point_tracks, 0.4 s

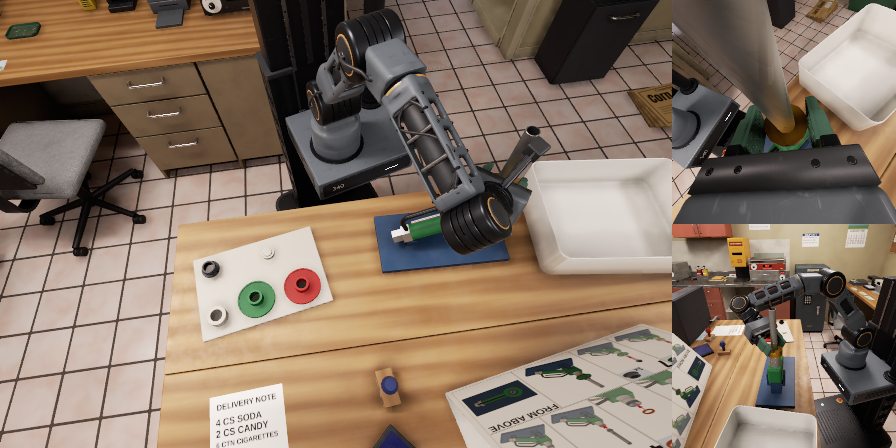R 295 -76 629, 54 -41 74, 81 49 -33, 50. Base. Camera 741, -5 -48 -87
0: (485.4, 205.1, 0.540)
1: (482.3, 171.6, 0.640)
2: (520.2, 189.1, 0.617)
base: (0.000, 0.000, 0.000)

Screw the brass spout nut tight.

0: (463.9, 189.5, 0.557)
1: (488.3, 168.7, 0.644)
2: (514.7, 192.7, 0.615)
